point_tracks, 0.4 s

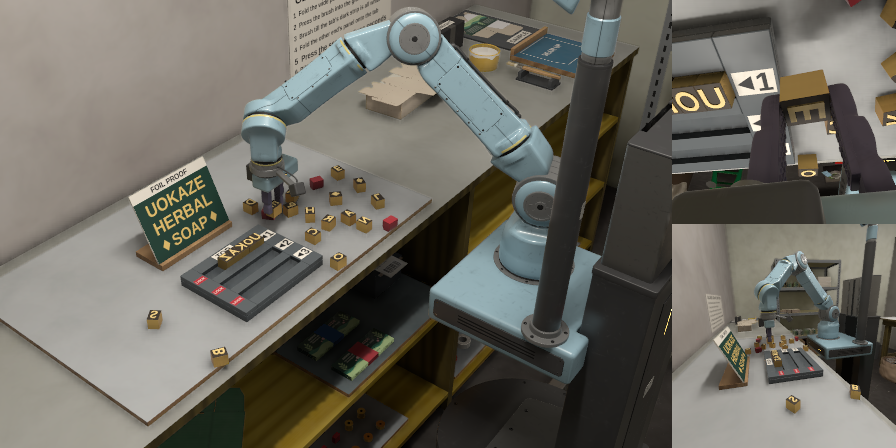R -137 -36 1748, 0 82 57, 56 -48 68, 26. Camera 1064, 0 -82 -57
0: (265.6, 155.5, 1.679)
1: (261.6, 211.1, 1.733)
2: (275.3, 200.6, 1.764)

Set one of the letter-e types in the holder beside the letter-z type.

0: (242.5, 169.0, 1.636)
1: (241.2, 220.9, 1.702)
2: (250.9, 219.1, 1.707)
